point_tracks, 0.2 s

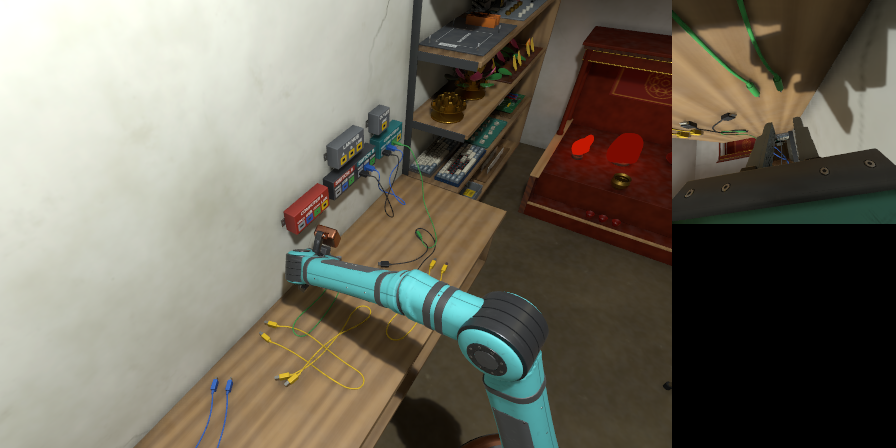R -9 108 1286, 38 -3 93, -89 -27 36, 26. Camera 1037, -6 -73 -68
0: (316.3, 261.1, 1.175)
1: (338.6, 258.8, 1.278)
2: (325.7, 254.5, 1.295)

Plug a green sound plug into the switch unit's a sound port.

0: (312.9, 266.7, 1.186)
1: (336.3, 263.4, 1.286)
2: (323.8, 258.9, 1.304)
